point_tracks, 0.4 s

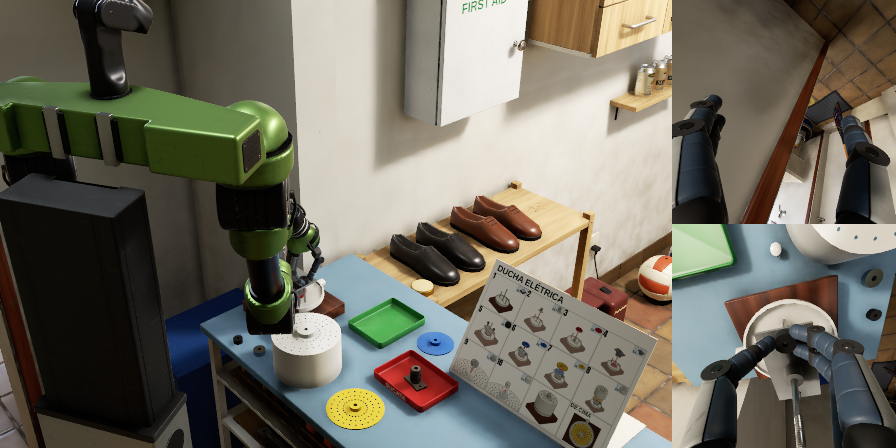R -82 140 2056, 1 87 48, -83 28 -49, 15, tips 0 -17 145, 12 14 146, -12 16 146. L -836 -44 2184, -20 56 81, -37 72 -59, 126, tips 0 75 145, 12 -74 147, -12 -74 147. Base. Camera 2129, -2 -87 -49
0: (302.2, 236.7, 1.998)
1: (309.2, 274.2, 2.064)
2: (297.9, 278.4, 2.047)
3: (0.000, -0.017, 0.145)
4: (0.012, 0.014, 0.146)
5: (-0.012, 0.016, 0.146)
10: (29.5, 181.4, 2.087)
11: (18.7, 226.3, 2.141)
12: (49.9, 189.0, 2.226)
13: (0.000, 0.075, 0.145)
14: (0.012, -0.074, 0.147)
15: (-0.012, -0.074, 0.147)
base: (0.000, 0.000, 0.000)

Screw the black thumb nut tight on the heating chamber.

0: (302.0, 236.5, 1.996)
1: (307.7, 276.2, 2.054)
2: (300.2, 275.6, 2.057)
3: (0.000, -0.003, 0.139)
4: (0.012, 0.005, 0.143)
5: (-0.012, 0.003, 0.142)
10: (29.4, 181.5, 2.087)
11: (18.6, 226.4, 2.141)
12: (49.8, 189.1, 2.226)
